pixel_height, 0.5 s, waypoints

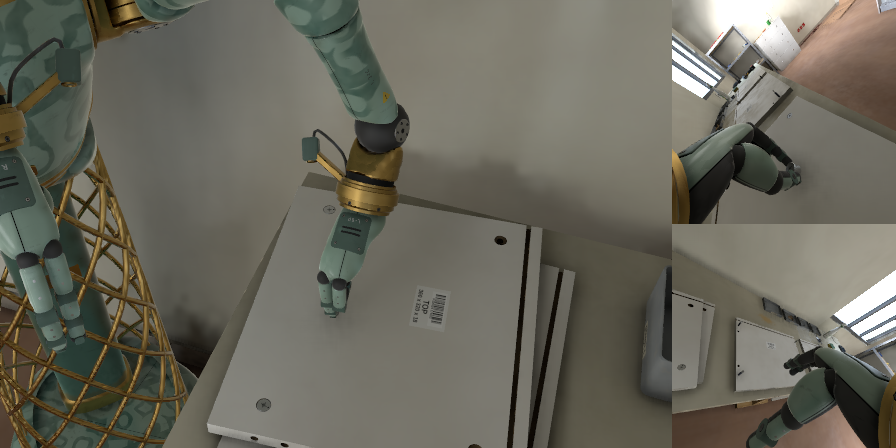R -210 475 377, 0 100 0, 45 0 -90, 81, tips 13 -10 103, 18 89 104, 3 90 105. L 11 683 527, -2 100 -1, 29 1 96, 3, tips 13 -29 105, 13 -51 106, 5 -36 57. Camera 754, 1 73 69, 100 -2 0

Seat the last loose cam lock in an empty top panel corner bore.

R055285280 L415252090500462507497t501492498i501508498m500499497
